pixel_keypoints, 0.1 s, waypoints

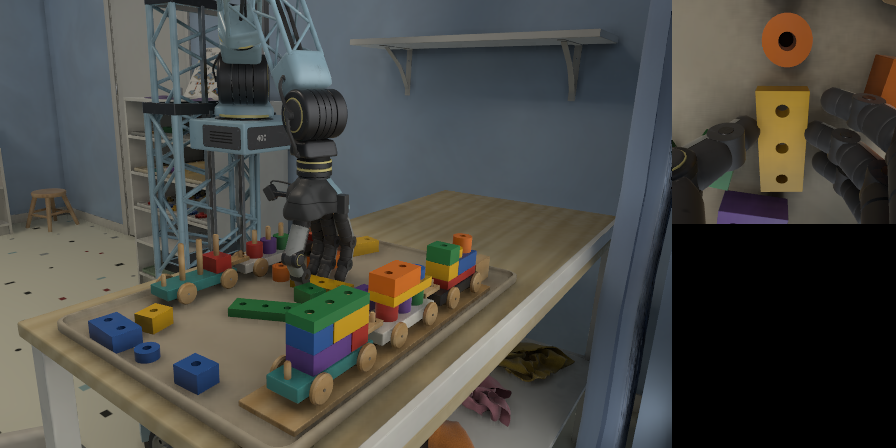R -38 88 913, -1 96 28, 53 -23 82, 37, tips 0 -33 177, 30 38 178, 0 27 179, -30 38 178. Base. Camera 357, 2 -97 -26

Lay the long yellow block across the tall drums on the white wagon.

R477477501471580508484569496t500508499i500500500m500484495r500500500 B500500499
